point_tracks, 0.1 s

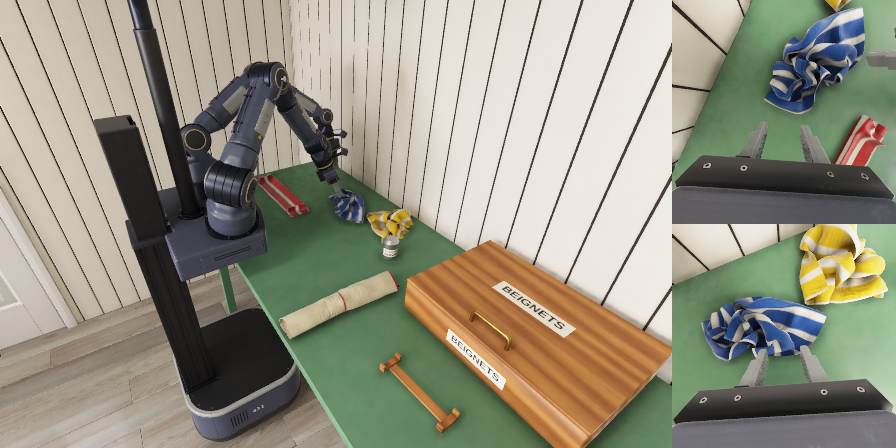R 9 -132 1457, 39 73 57, 24 51 -82, 46. L -16 -248 1616, 17 91 38, -59 40 -70, 46. Base. Camera 794, -1 -84 -55
0: (325.3, 165.5, 1.389)
1: (335.3, 186.5, 1.484)
2: (339.3, 193.8, 1.430)
10: (326.5, 140.2, 1.570)
11: (326.9, 169.4, 1.593)
12: (335.8, 165.0, 1.639)
base: (0.000, 0.000, 0.000)

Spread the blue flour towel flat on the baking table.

0: (320.8, 169.4, 1.406)
1: (332.6, 189.1, 1.501)
2: (335.9, 196.9, 1.444)
10: (328.6, 144.0, 1.580)
11: (328.3, 172.9, 1.602)
12: (338.8, 168.7, 1.642)
